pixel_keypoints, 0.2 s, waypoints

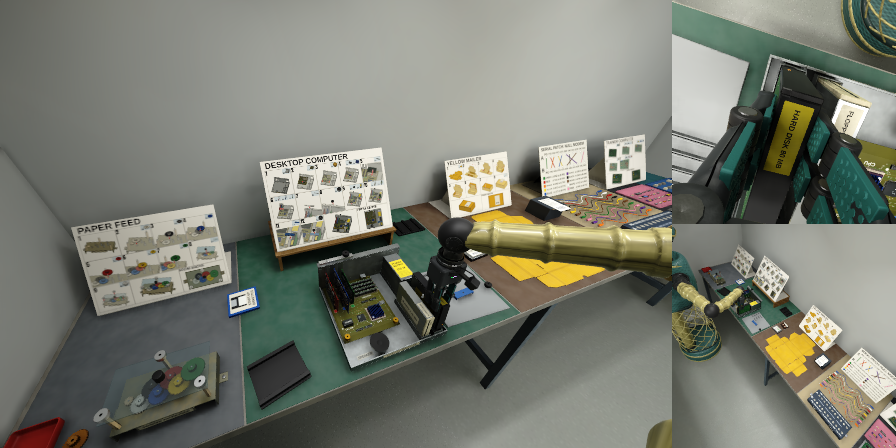R 297 221 729, 1 84 54, -94 20 -29, 25. Base. Head -10 35. Camera 728, 0 -82 -58

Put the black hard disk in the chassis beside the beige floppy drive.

R608566505601610499596613509 B500500500 E501500
